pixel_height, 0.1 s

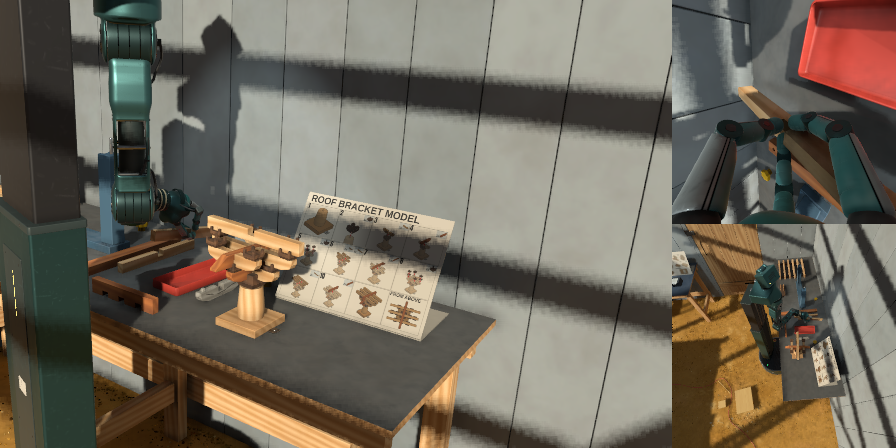R -380 581 1783, 32 74 59, -72 60 -36, 12, tips 0 -10 148, 13 7 150, -16 9 153. Base. Camera 696, 2 29 96, 100 -7 0

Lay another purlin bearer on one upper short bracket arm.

R182234097509499495488t500500499i491495495m514492492 B500500500
